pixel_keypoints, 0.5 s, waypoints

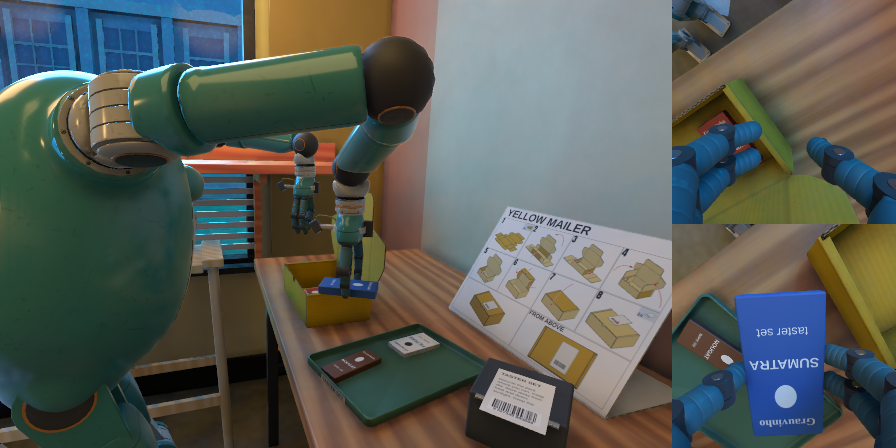R 26 122 773, -1 98 20, 21 -19 96, 54, tips 0 -35 145, 12 35 147, -12 35 147. L -90 9 1100, -2 98 21, 28 -19 94, 34, tips 0 26 145, 12 -25 146, -12 -25 146. Base. Camera 401, 3 -98 -20

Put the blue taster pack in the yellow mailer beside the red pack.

R498492674501570686493560655t500511498i500490499m500490499 L469443500470501496465506504t500500500i500499500m500499500 B500500500
